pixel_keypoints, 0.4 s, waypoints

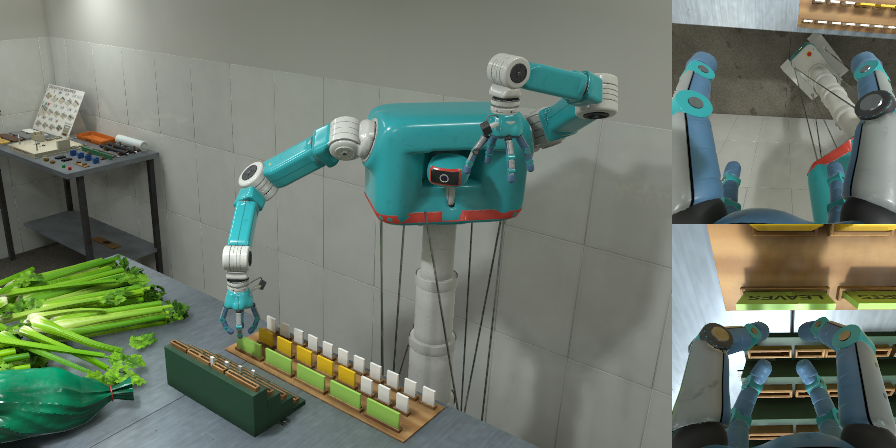R -263 292 1946, 0 94 34, 8 34 -94, 38, tips 0 -26 124, 25 0 123, 0 25 123, -25 0 123. L 362 -124 1564, -1 93 36, -99 4 -13, 126, tips 0 73 123, 73 0 123, 0 -73 123, -73 0 123. Base. Camera 1063, 1 -93 -36

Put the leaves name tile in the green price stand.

R405601506408653503407665509t500506500i495500500m500495500r505500500 L666336500 B500500500
